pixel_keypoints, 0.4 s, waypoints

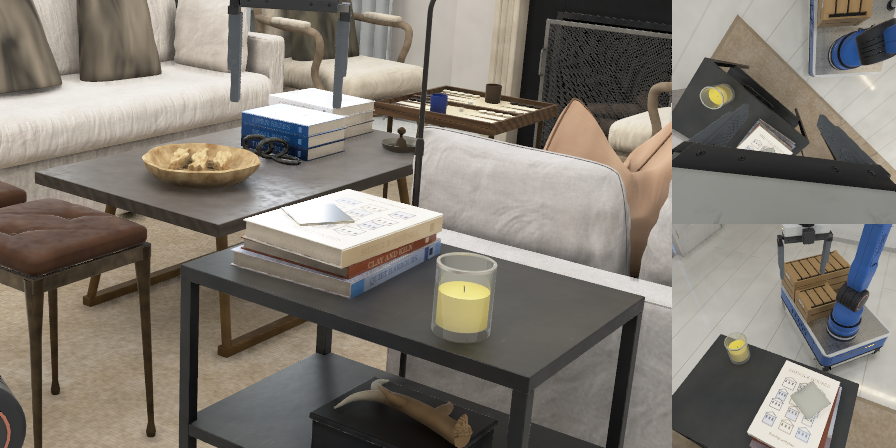R -68 -176 1534, -6 95 29, -100 -7 3, 128. Camera 1278, 5 -95 -30

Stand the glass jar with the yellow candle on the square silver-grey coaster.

R556235523600372509500354536
